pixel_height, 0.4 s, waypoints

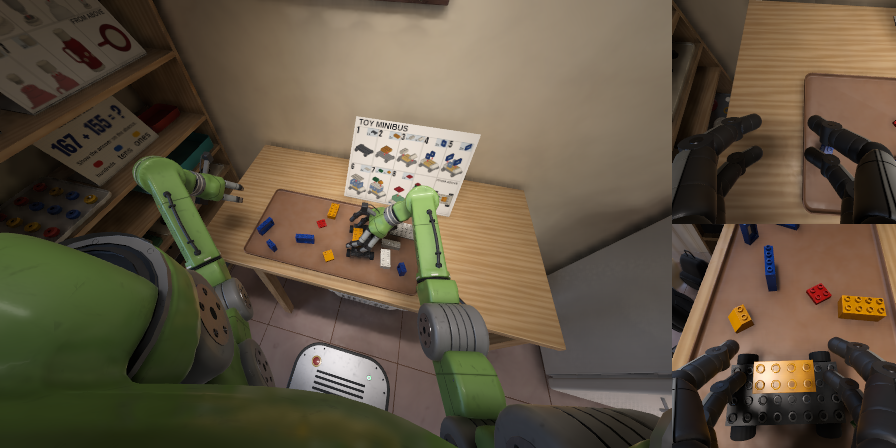R 65 649 403, -62 78 9, 15 0 99, 87, tips 18 -52 147, 18 51 147, -18 49 147, -18 -49 147. L -339 543 493, 13 82 56, 98 0 -22, 45, tips 18 31 147, 18 -30 147, -18 -30 147, -18 30 147. Base. Head 15 56. Camera 715, 0 83 56, 100 0 0

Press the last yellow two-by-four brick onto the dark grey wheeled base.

R356232070500502500501t500500500i500500500m500503500r500497500 L231192170500502500509t500506500i500493500m500493500r500507500 B500500500
